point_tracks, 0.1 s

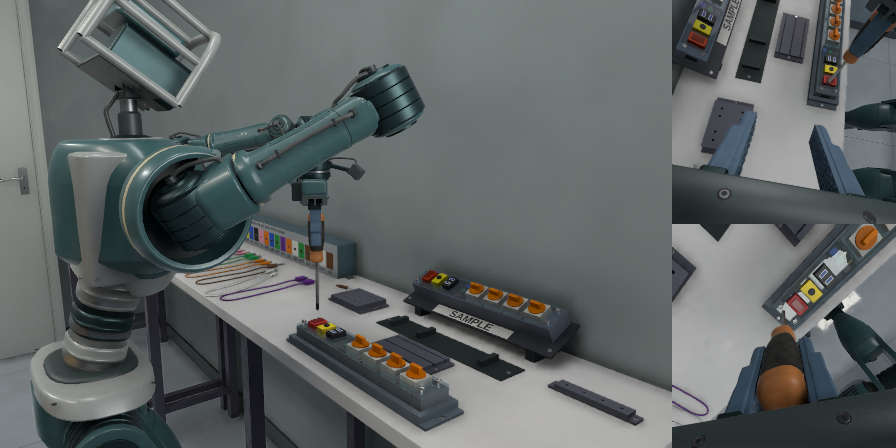R -40 28 1048, 2 98 18, 4 18 -98, 29. L -53 -64 1241, 38 83 -40, -83 11 -55, 50. Base. Camera 1288, -1 -98 -18
0: (313.6, 176.9, 1.026)
1: (315.0, 234.5, 1.072)
2: (315.0, 239.6, 1.024)
10: (294.7, 156.4, 1.289)
11: (299.6, 197.4, 1.221)
12: (324.9, 194.9, 1.260)
base: (0.000, 0.000, 0.000)

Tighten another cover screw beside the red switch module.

0: (303.7, 171.4, 1.015)
1: (305.2, 231.3, 1.045)
2: (305.4, 233.2, 1.026)
